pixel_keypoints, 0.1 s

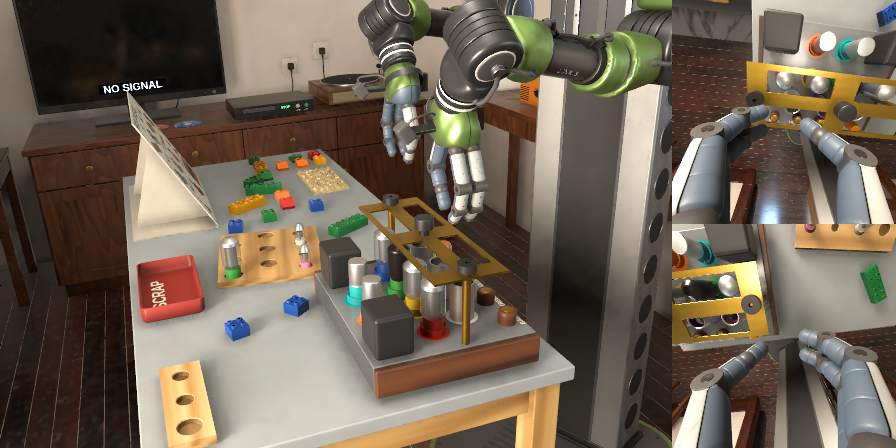R 119 -131 1171, 6 92 38, -27 -35 90, 33, tips 0 -26 146, 12 24 146, -12 24 146. L 161 -26 906, 6 93 37, -31 -34 89, 34, tips 0 26 146, 12 -25 147, -12 -25 147. Base. Camera 570, -6 -92 -38

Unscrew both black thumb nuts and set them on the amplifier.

R565288500572395498560383502t500500500i500500500m500500500 L617342500606460502625481497t500500500i500500500m500500500 B520477548
